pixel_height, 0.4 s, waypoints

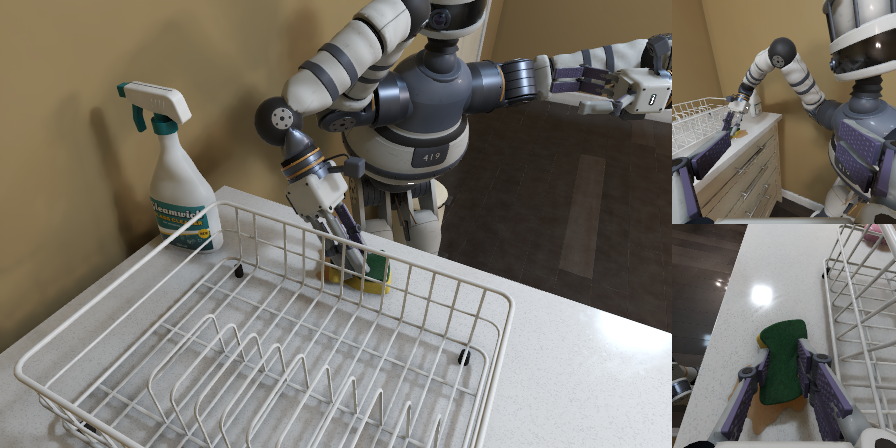R 36 461 506, 50 79 -36, -40 -16 -90, 34. L 391 291 736, -100 7 6, 7 3 100, 120. Camera 496, 1 62 79, 100 -1 0

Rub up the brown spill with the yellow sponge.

R338238029501500501497 L564092204
